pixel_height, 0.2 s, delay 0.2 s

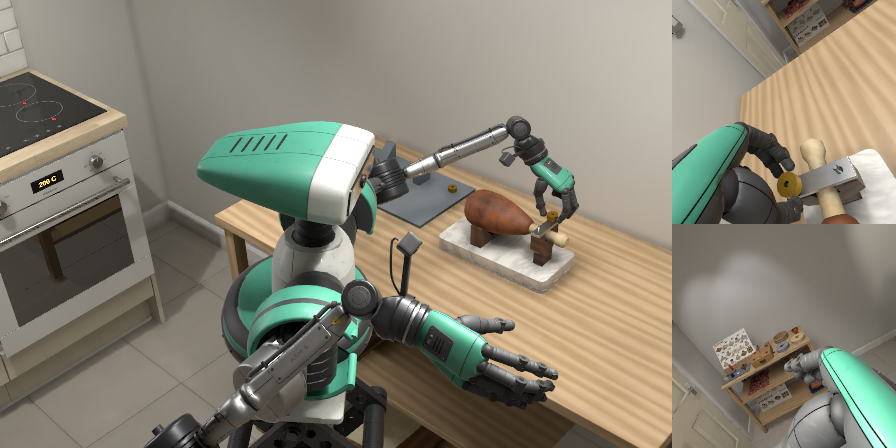R 198 791 856, 90 38 22, 27 -8 -96, 96, tips 15 -12 123, 21 106 124, 4 106 125, -13 107 122, -28 104 102. L 436 1170 1727, 0 100 1, -83 -1 55, 27, tips 16 -27 124, 24 -69 125, 6 -69 125, -10 -41 59, -22 -39 53. Base. Camera 1325, -3 56 83, 100 6 0

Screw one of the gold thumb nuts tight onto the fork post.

R525349534 L551212158499409499503t500502500i500500500m500500500r500500505l500500503 B500500500
